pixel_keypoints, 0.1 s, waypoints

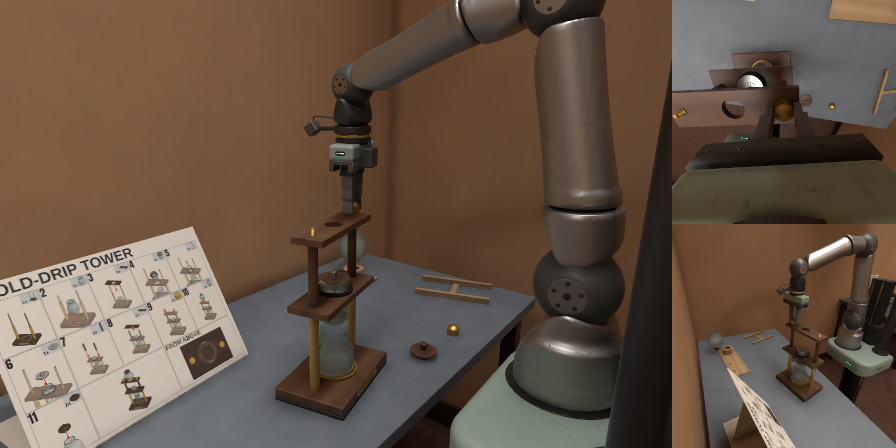R 31 -35 931, 0 96 27, 41 -24 88, 27. Base. Camera 550, 0 -96 -27

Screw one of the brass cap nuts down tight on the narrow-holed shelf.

R515378500509475497521467503 B500500500
